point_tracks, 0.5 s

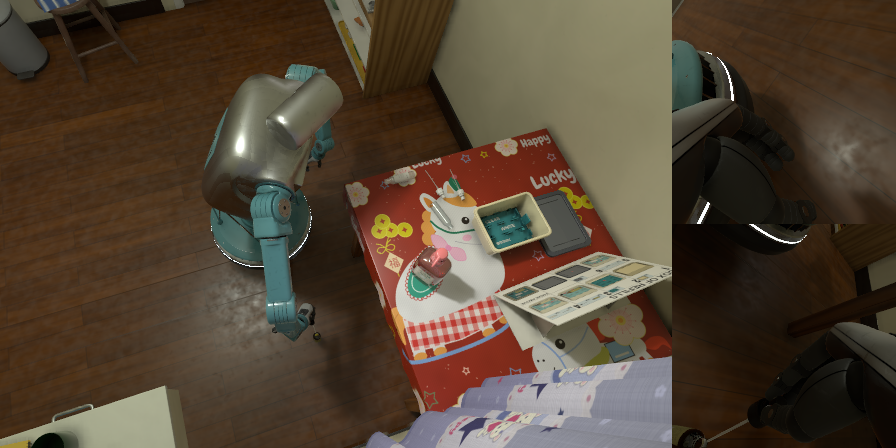R -109 394 1758, 20 52 83, 24 -85 48, 5, tips 15 36 124, 21 55 126, 4 56 125. L -112 -281 2088, 22 36 91, 97 -15 -17, 42, tips 15 -18 124, 21 -75 125, 4 -75 125. Base. Camera 2061, 3 -38 -93
0: (300.9, 307.9, 1.659)
1: (307.9, 321.2, 1.752)
2: (309.5, 315.5, 1.764)
3: (0.015, 0.036, 0.124)
4: (0.021, 0.055, 0.126)
5: (0.004, 0.056, 0.125)
10: (305.4, 153.4, 1.979)
11: (318.4, 164.6, 2.083)
12: (306.2, 166.8, 2.093)
13: (0.015, -0.018, 0.124)
14: (0.021, -0.075, 0.125)
15: (0.004, -0.075, 0.125)
base: (0.000, 0.000, 0.000)

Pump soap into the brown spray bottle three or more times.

0: (298.2, 301.5, 1.617)
1: (305.7, 314.7, 1.712)
2: (307.0, 310.0, 1.722)
3: (0.016, 0.048, 0.120)
4: (0.020, 0.045, 0.123)
5: (0.005, 0.049, 0.122)
10: (305.4, 153.4, 1.979)
11: (318.4, 164.7, 2.083)
12: (306.1, 166.9, 2.093)
